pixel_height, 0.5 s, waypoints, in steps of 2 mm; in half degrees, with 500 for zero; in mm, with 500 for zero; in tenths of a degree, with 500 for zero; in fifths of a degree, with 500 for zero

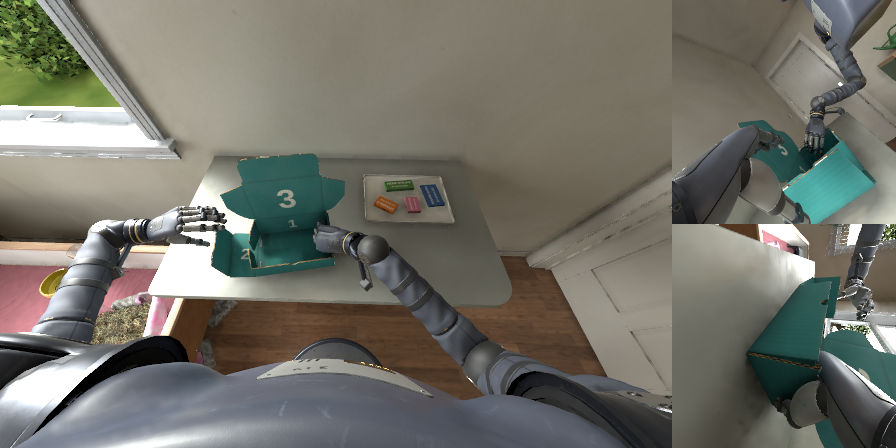R -22 605 360, -3 67 75, -100 5 -8, 4, tips 13 37 123, 22 55 123, 5 56 123, -12 56 122, -27 58 109. L -328 512 307, 73 65 20, -66 75 -6, 96, tips 15 12 123, 21 -103 125, 4 -106 126, -12 -107 122, -28 -104 102. Base. Head 5 56. Camera 1482, 0 83 55, 100 0 0

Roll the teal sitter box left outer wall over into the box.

R329236434501499500496t507532484i498487494m499496498r500497499l500500500 L234243455500500499500t500500500i500498499m500500500r500500500l500500501 E500500
